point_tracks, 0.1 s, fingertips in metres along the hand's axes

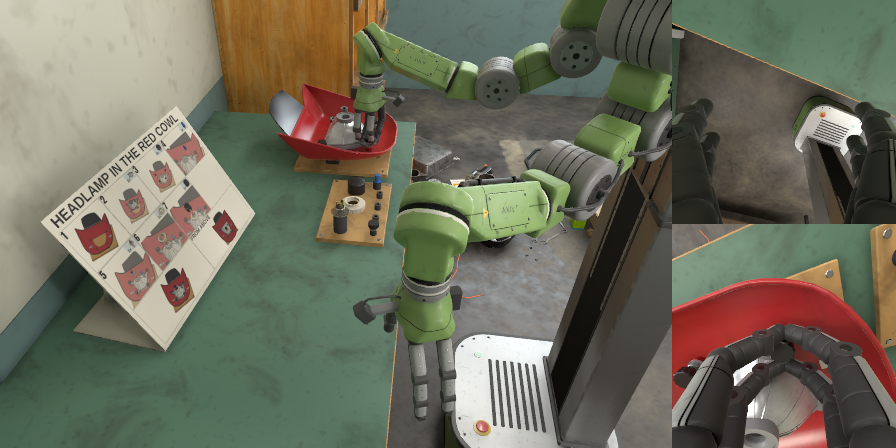R 88 -229 1392, 1 79 61, -45 55 -70, 0, tips 19 -4 146, 18 6 146, -18 5 146, -18 -5 146. L 113 195 734, 2 79 61, -20 -60 78, 126, tips 18 74 147, 18 -74 147, -18 -74 147, -18 74 147. Base. Camera 730, -2 -79 -61
0: (369.4, 94.6, 1.318)
1: (369.6, 135.3, 1.399)
2: (366.5, 138.6, 1.385)
3 thumb: (0.019, -0.004, 0.146)
4 index: (0.018, 0.006, 0.146)
5 middle: (-0.018, 0.005, 0.146)
6 ring: (-0.018, -0.005, 0.146)
10: (422.3, 301.7, 0.661)
11: (399.9, 322.6, 0.791)
12: (432.7, 406.5, 0.678)
13 thumb: (0.018, 0.074, 0.147)
14 index: (0.018, -0.074, 0.147)
15 middle: (-0.018, -0.074, 0.147)
16 ring: (-0.018, 0.074, 0.147)
base: (0.000, 0.000, 0.000)

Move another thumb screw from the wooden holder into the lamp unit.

0: (369.8, 94.9, 1.318)
1: (371.8, 136.3, 1.395)
2: (365.6, 138.3, 1.387)
3 thumb: (0.019, 0.012, 0.137)
4 index: (0.018, -0.018, 0.132)
5 middle: (-0.018, -0.018, 0.132)
6 ring: (-0.018, 0.018, 0.133)
10: (423.1, 301.4, 0.661)
11: (400.5, 322.3, 0.791)
12: (433.4, 406.2, 0.677)
